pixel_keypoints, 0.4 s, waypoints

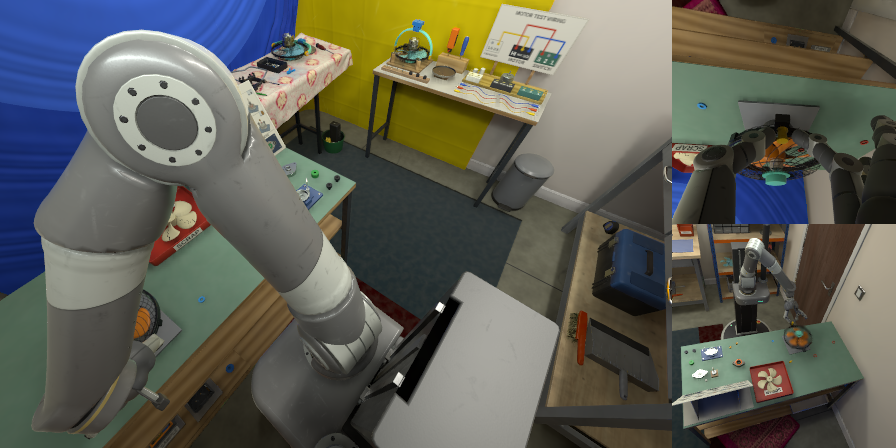R -450 317 574, -44 34 83, -51 67 -54, 21, tips 0 -24 175, 30 115 165, 0 21 178, -30 115 165. Base. Camera 777, 0 -59 -81

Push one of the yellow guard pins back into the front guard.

R271716477302691488281722483t500500500i500509493m500501500r500509493 B500500500
